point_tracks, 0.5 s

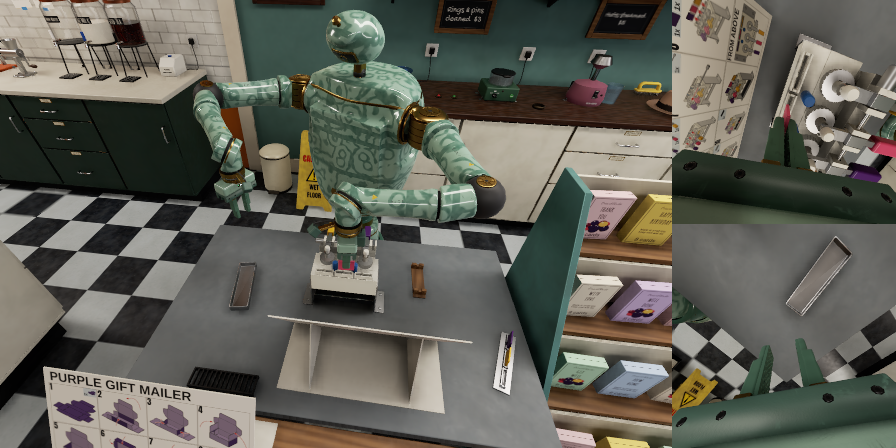R -291 -42 996, 0 75 66, -61 52 -60, 30. L 28 105 871, -1 75 66, 4 -66 75, 3. Base. Camera 858, 1 -76 -66
0: (233.1, 176.9, 0.917)
1: (247.4, 205.6, 1.011)
2: (234.8, 213.6, 0.981)
10: (346.6, 229.0, 0.792)
11: (345.4, 258.5, 0.880)
12: (345.2, 264.8, 0.863)
base: (0.000, 0.000, 0.000)

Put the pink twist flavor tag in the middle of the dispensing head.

0: (233.1, 176.8, 0.917)
1: (247.4, 205.6, 1.011)
2: (234.8, 213.6, 0.981)
10: (343.3, 229.5, 0.800)
11: (342.5, 259.3, 0.887)
12: (341.7, 264.7, 0.872)
